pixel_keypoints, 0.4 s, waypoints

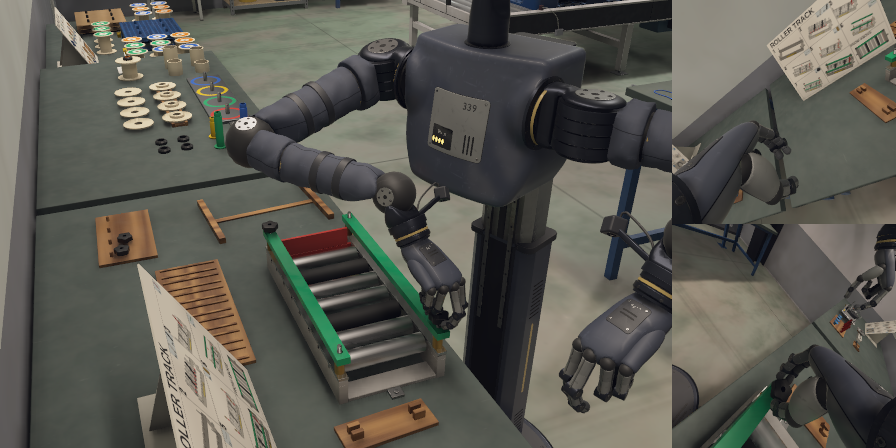R 177 154 1171, 1 88 48, 65 36 -67, 28, tips 14 25 124, 24 67 125, 6 68 125, -10 42 56, -22 42 51. L 318 206 849, 1 87 48, 88 -24 41, 33, tips 15 -23 124, 23 -70 125, 6 -71 125, -10 -41 66, -21 -40 60. Base. Camera 830, -2 -87 -49

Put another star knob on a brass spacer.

R607548503595631499610644507t501511497i499494498m500495498r499500501l500500500 L772630500771736501737759499t500499500m500500500r500500500l500500500 B500500500
